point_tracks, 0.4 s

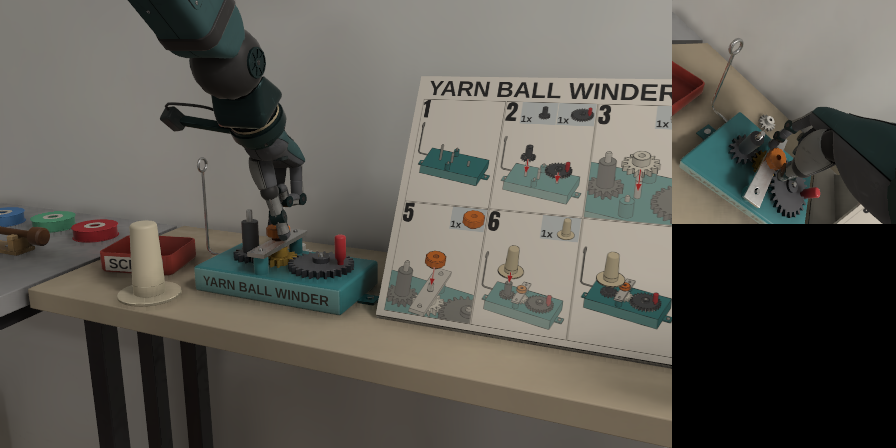R -73 0 875, 2 96 27, 44 -25 86, 5, tips -2 32 125, 32 60 126, 7 44 72. Base. Camera 1062, -2 -96 -27
0: (273.8, 129.3, 0.843)
1: (272.7, 225.7, 0.864)
2: (282.9, 220.7, 0.886)
3: (-0.002, 0.032, 0.125)
4: (0.032, 0.060, 0.126)
5: (0.007, 0.044, 0.072)
base: (0.000, 0.000, 0.000)

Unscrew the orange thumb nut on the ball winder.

0: (273.9, 129.6, 0.843)
1: (269.5, 227.7, 0.858)
2: (285.9, 219.6, 0.893)
3: (0.015, 0.021, 0.125)
4: (0.015, 0.070, 0.126)
